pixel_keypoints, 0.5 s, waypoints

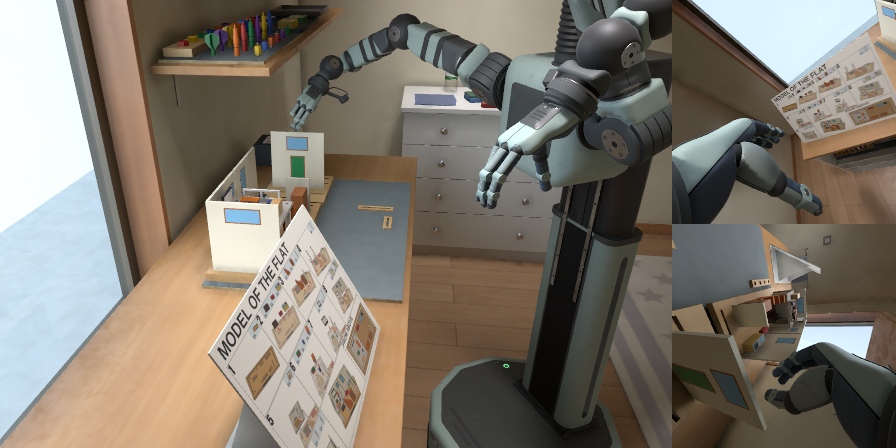R -114 -286 1603, -56 74 38, -14 37 -92, 15, tips 12 25 105, 19 53 106, 6 53 106, -8 34 55. L 236 -45 731, 1 89 46, 94 -17 30, 81, tips 13 10 103, 18 -89 104, 3 -89 105, -11 -90 102. Base. Camera 1458, -1 -89 -46

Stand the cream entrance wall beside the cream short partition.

R483301512462351512460353512t500500500i500500500m500500500r500500499 L689314500 B500500500
